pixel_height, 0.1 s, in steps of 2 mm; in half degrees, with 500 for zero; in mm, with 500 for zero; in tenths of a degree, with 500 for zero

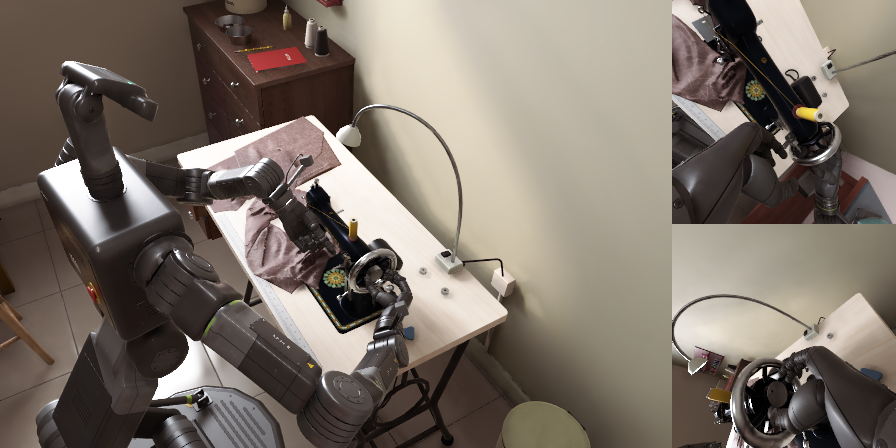R 102 1021 930, -49 0 87, 84 26 48, 43, tips 15 18 124, 24 76 125, 6 76 125, -10 40 66, -21 39 60. L -13 951 961, 65 34 -68, -9 -85 -51, 18, tips 15 -24 124, 15 -70 125, 6 -44 74, -10 -40 66, -21 -39 60. Base. Camera 1967, 0 67 74, 100 0 0

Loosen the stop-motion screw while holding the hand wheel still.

R376276472500500500501t500500500i500500500m500500500r500500500l500500500 L337245512519504505499t500500500i500500499m500500500r500500500l500500500 B500500500
